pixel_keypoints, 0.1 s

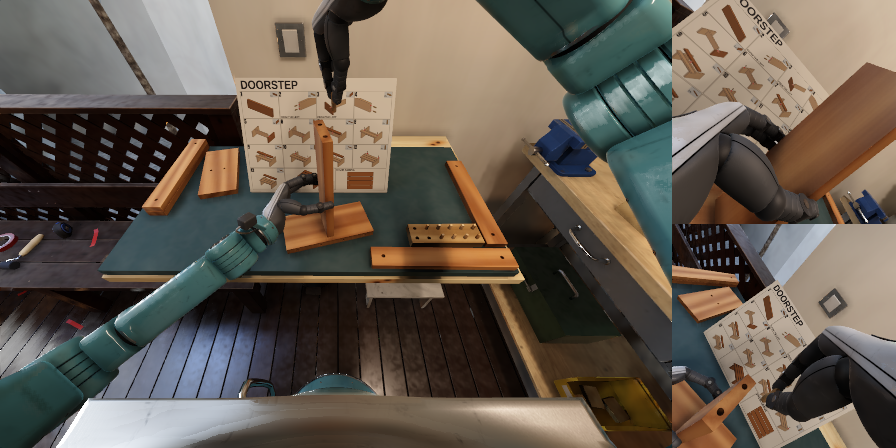R -3 -211 357, 0 62 78, -42 -71 56, 0, tips 15 38 124, 16 56 126, 6 44 64. L -29 -71 495, 97 -20 16, 26 76 -60, 68, tips 16 -5 125, 21 -88 126, 4 -89 125. Base. Head 0 52. Camera 508, 0 -62 -78

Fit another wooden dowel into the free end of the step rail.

R486158538492316530487309528t501509497i501492498m500500500 L431466498490468507483435490t505455490i499531496m500516498 B500500500 E500499
